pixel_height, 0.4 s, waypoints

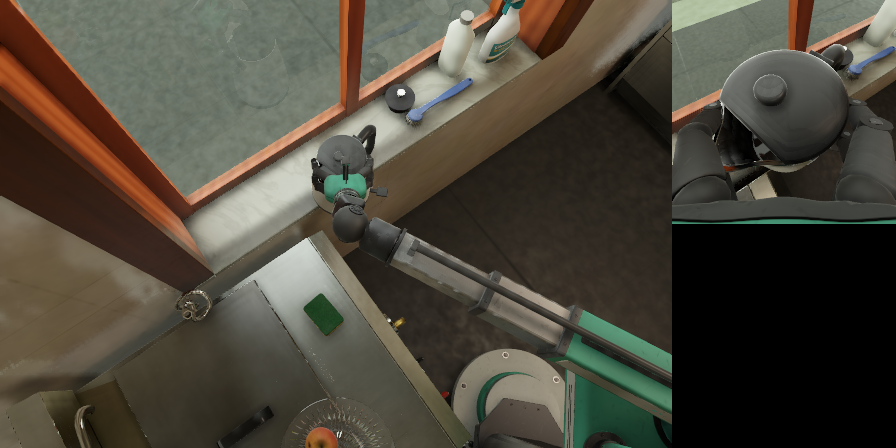R 6 1071 478, -6 63 78, 100 1 7, 112, tips 18 -65 148, 18 64 147, -18 64 147, -18 -64 147. Camera 1294, -1 95 30, 100 1 0

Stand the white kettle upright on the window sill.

R332143225501523499485t500537501i500444495m500443495r500557495
